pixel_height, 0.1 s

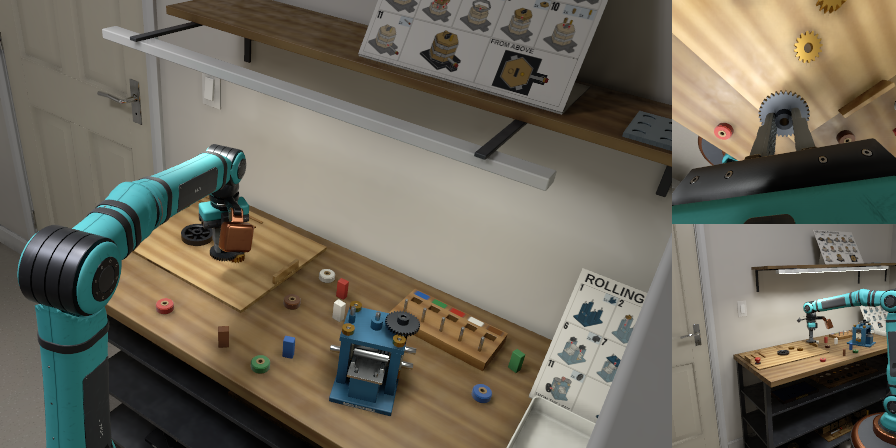R -195 902 1299, 0 100 0, 89 0 45, 22. Base. Camera 1014, 5 53 85, 100 -9 0

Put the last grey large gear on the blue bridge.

R243246151500502500478 B500500500
